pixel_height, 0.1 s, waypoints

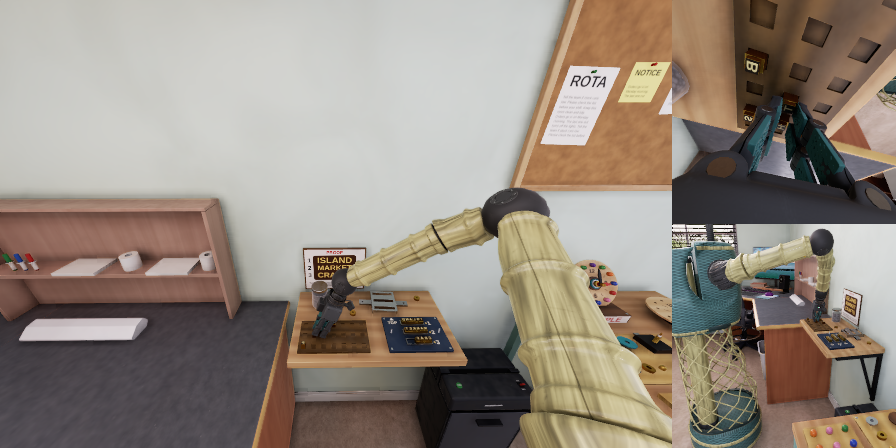R -58 688 589, -37 93 -1, 1 0 -100, 17. Base. Camera 728, 0 41 91, 100 0 0

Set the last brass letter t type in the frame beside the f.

R321323066499500500492 B500500500
